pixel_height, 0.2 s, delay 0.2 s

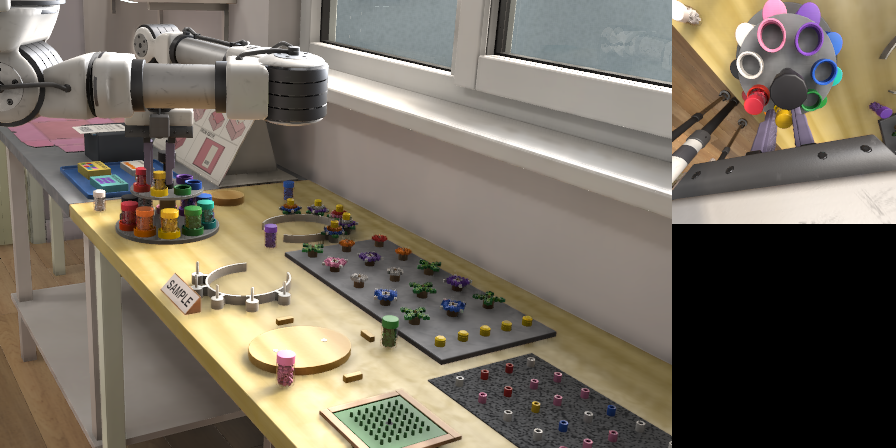R -285 381 1398, -1 100 -1, 98 1 21, 21. Base. Camera 488, 2 31 95, 100 -5 0

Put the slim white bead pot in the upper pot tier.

R158177105500500500515 B500500500
